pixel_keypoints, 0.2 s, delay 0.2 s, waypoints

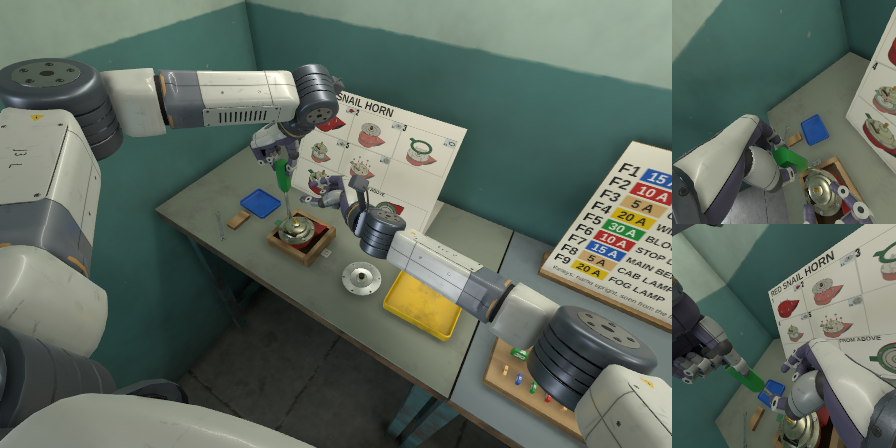R -57 -73 714, -89 -4 46, 36 -69 63, 23, tips 15 21 124, 16 73 126, 6 44 74, -10 40 66, -21 39 60. L -119 -123 693, -1 67 74, 86 38 -34, 11, tips 15 -28 124, 15 -64 125, 7 -45 63, -10 -43 56, -22 -42 51. Base. Head 24 48. Camera 646, 0 -67 -74

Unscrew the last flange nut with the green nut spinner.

R526450498472460496482440502t500500500i500500500m500500500r500500500l500500500 L436333489448413493440408488t501488497i502511497r500500500l501501501 B500500500 E499500
